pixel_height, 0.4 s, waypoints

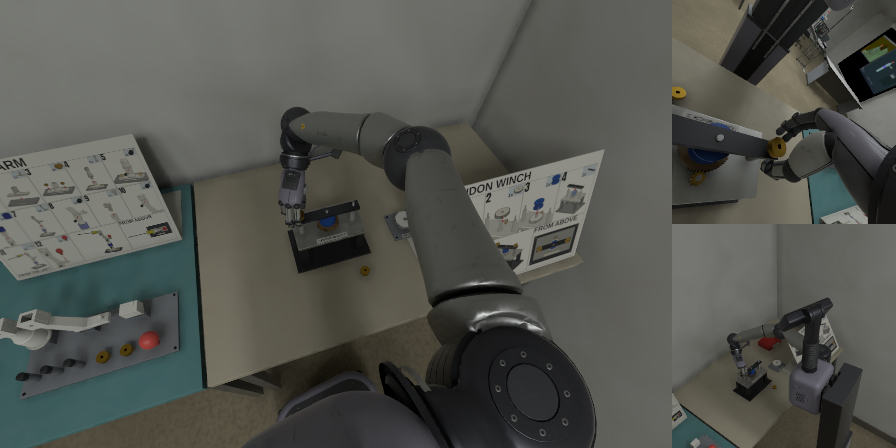R -86 571 391, 1 100 -3, -23 -2 -97, 38, tips 13 14 104, 20 64 105, 5 64 105, -8 34 55. Base. Head -24 57. Camera 742, 0 84 54, 100 0 0

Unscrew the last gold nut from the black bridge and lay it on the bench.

R298213173503542501501t500500500i500500500m500500500r499500500 B500500500 E500499
